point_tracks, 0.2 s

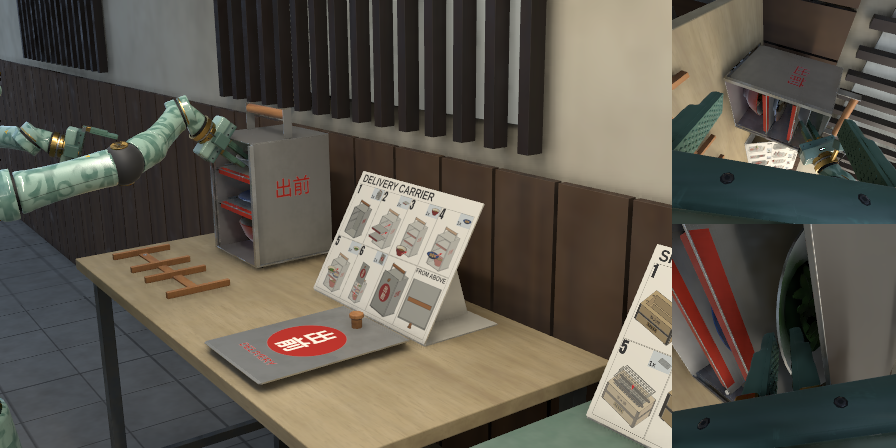R -242 -165 2247, 66 50 55, 52 -84 14, 13. L -621 -182 2381, 95 22 22, 27 -94 -21, 110. Base. Camera 680, -3 -97 -26
0: (206.6, 132.9, 2.181)
1: (237.9, 164.2, 2.245)
2: (244.7, 153.7, 2.250)
10: (63.0, 145.8, 2.355)
11: (112.9, 133.6, 2.368)
12: (102.6, 179.1, 2.395)
base: (0.000, 0.000, 0.000)

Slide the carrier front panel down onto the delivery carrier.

0: (204.5, 131.1, 2.176)
1: (235.9, 162.6, 2.240)
2: (242.7, 152.0, 2.245)
10: (63.0, 145.8, 2.355)
11: (112.8, 133.6, 2.367)
12: (102.6, 179.0, 2.395)
